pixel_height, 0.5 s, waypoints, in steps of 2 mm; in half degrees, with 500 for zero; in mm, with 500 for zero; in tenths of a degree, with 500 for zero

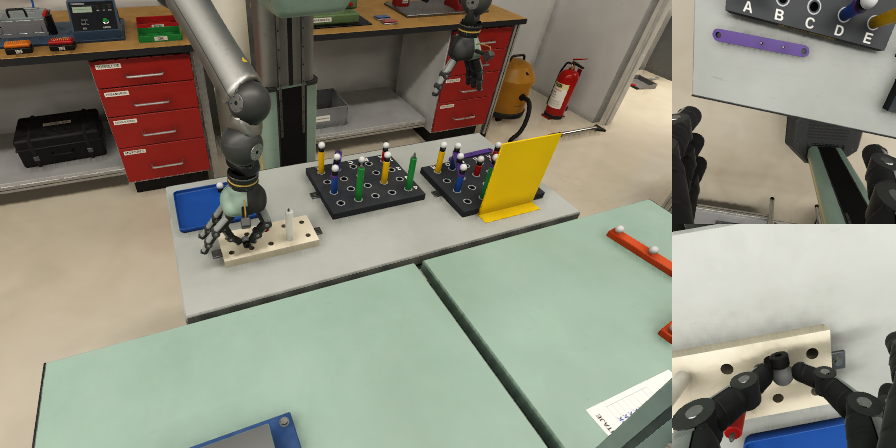R -174 629 675, -8 100 0, -96 -7 -29, 14, tips 0 -18 145, 23 86 142, 0 14 146, -23 87 141. L 377 487 1210, 0 100 0, -87 0 -50, 126, tips 0 76 145, 23 -74 147, 0 -74 147, -23 -74 147. Base. Camera 1540, 3 65 76, 100 -4 0

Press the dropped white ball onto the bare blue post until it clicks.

R225219457500542500487t500508498i500492504m500490496r500503499 L455086526500500500500 B500500500
